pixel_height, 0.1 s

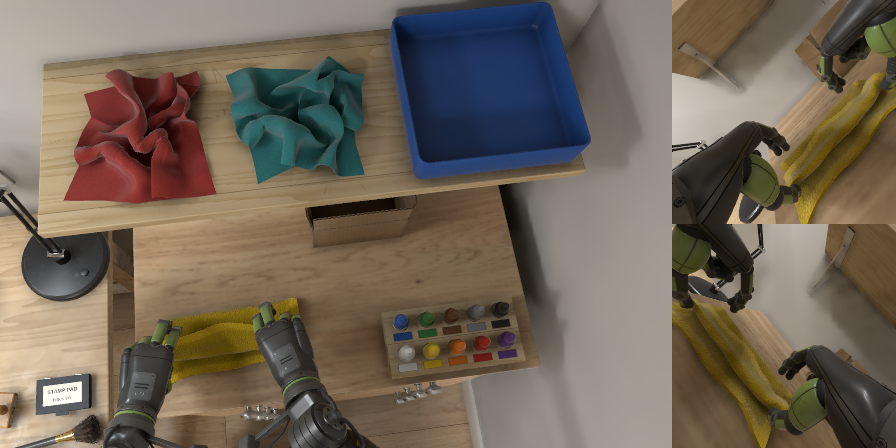R -88 1003 145, -6 90 43, -47 -40 79, 50, tips 15 14 124, 24 79 125, 7 80 125, -10 40 66, -21 39 60. L -266 1003 113, -4 90 43, -13 43 -90, 50, tips 15 -14 124, 23 -79 126, 6 -80 125, -10 -40 66, -22 -39 60. Base. Camera 1044, 1 95 32, 100 -1 0

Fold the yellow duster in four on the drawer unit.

R274331042489498498501t500499501i500500500m499500499r500500500l500501500 L170349043489505500501t501501499i500500500m500500500r500500500l500500500 B500500500
